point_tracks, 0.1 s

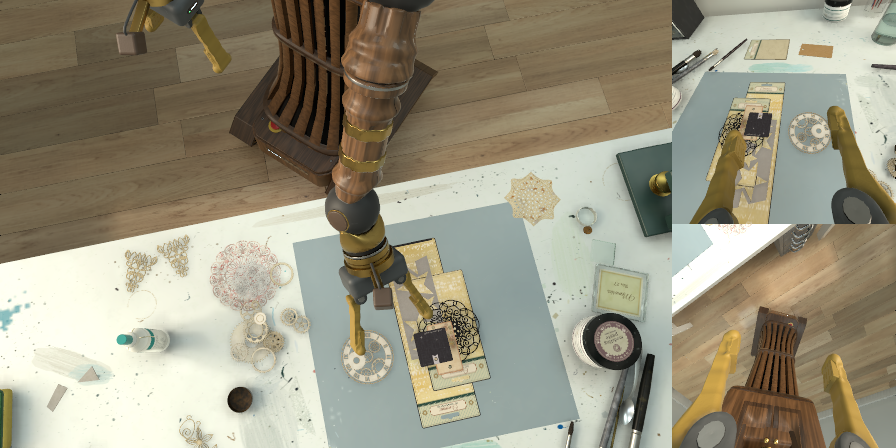R -203 -250 711, 0 23 97, -84 -53 13, 100. L 83 154 779, 29 84 46, -88 42 -20, 100. Camera 908, 0 -23 -97
0: (156.9, -21.1, 0.594)
1: (221.9, 61.0, 0.703)
2: (151.3, 18.0, 0.718)
10: (369.3, 261.1, 0.724)
11: (355.2, 344.6, 0.767)
12: (424.5, 307.6, 0.791)

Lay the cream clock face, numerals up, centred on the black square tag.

0: (157.0, -21.1, 0.594)
1: (221.9, 61.0, 0.703)
2: (151.3, 18.0, 0.718)
10: (356.8, 275.7, 0.741)
11: (333.6, 355.3, 0.782)
12: (409.6, 333.0, 0.793)
